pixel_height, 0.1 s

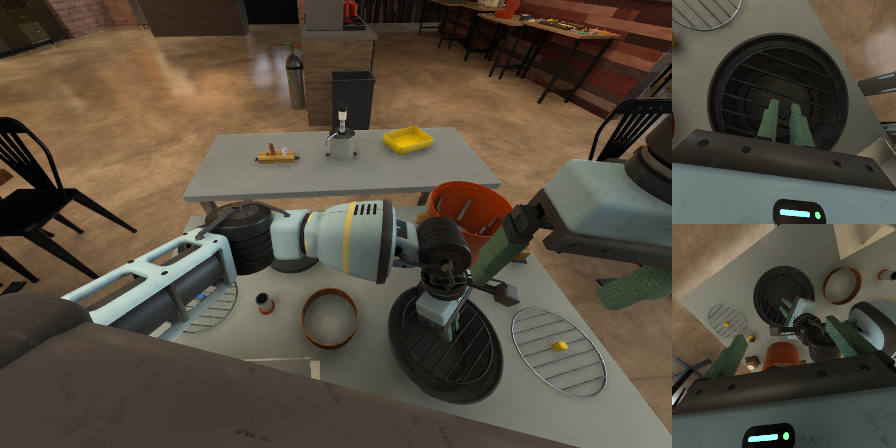R 209 206 102, 0 100 0, -98 0 21, 110. L 221 466 133, 30 90 -31, -70 0 -71, 17. Base. Head 12 49. Camera 627, 0 75 66, 100 0 0

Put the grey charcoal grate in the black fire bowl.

R546282421 L447328157500500499483 B500500500
